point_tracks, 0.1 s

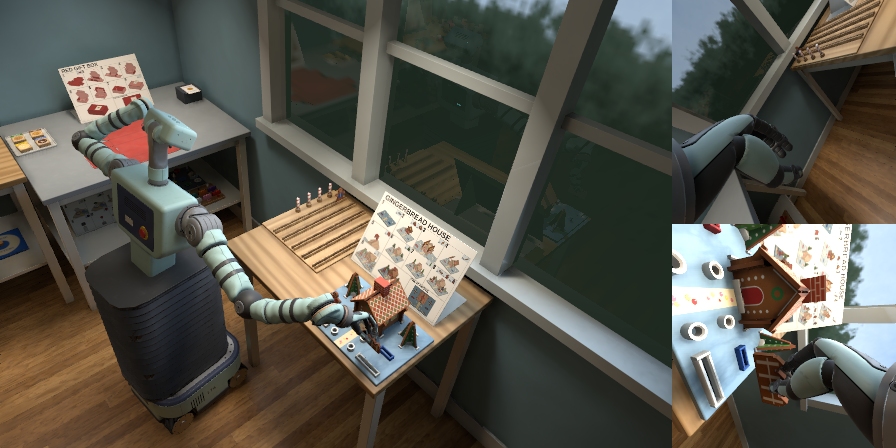R 101 340 1420, 45 86 23, 66 -49 57, 2, tips 13 34 105, 18 49 107, 3 48 107. L -690 -336 2038, -6 77 64, -94 18 -30, 22, tips 12 -22 105, 18 -57 105, 4 -57 105. Base. Camera 1297, 5 -77 -64
0: (351.0, 303.9, 1.393)
1: (366.4, 339.6, 1.414)
2: (371.1, 334.8, 1.427)
3: (0.013, 0.034, 0.105)
4: (0.018, 0.049, 0.107)
5: (0.003, 0.048, 0.107)
10: (168.8, 118.7, 1.961)
11: (168.4, 144.9, 2.032)
12: (178.5, 143.6, 2.044)
13: (0.012, -0.022, 0.105)
14: (0.018, -0.057, 0.105)
15: (0.004, -0.057, 0.105)
base: (0.000, 0.000, 0.000)

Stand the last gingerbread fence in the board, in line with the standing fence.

0: (350.8, 316.2, 1.410)
1: (366.2, 351.3, 1.430)
2: (370.4, 347.1, 1.442)
3: (0.013, 0.044, 0.102)
4: (0.018, 0.045, 0.106)
5: (0.003, 0.043, 0.105)
10: (168.8, 118.7, 1.962)
11: (168.4, 144.9, 2.032)
12: (178.5, 143.6, 2.044)
13: (0.013, -0.022, 0.104)
